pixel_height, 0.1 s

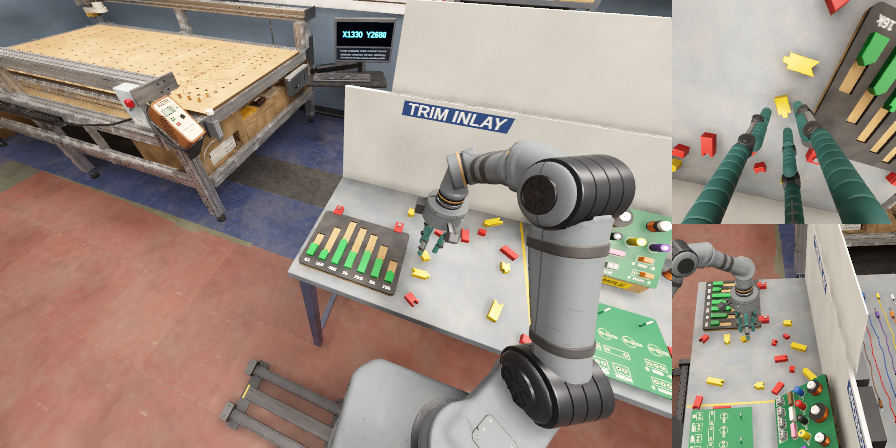R 279 640 446, 0 100 0, -76 -1 -65, 40. Base. Camera 680, 0 77 64, 100 0 0

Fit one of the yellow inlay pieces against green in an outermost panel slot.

R425247034500500500500 B500500500
